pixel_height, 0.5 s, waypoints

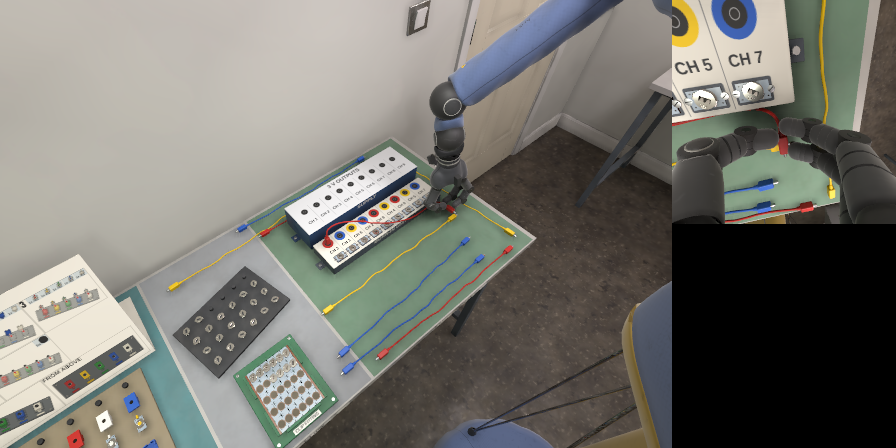R 309 893 758, 16 99 -6, 89 -12 44, 5, tips 0 -18 158, 15 3 161, -15 16 159. Base. Camera 921, -3 79 62, 100 4 0

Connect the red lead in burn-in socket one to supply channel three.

R446209032519601495495t500513494i500490493m500491496 B500500500
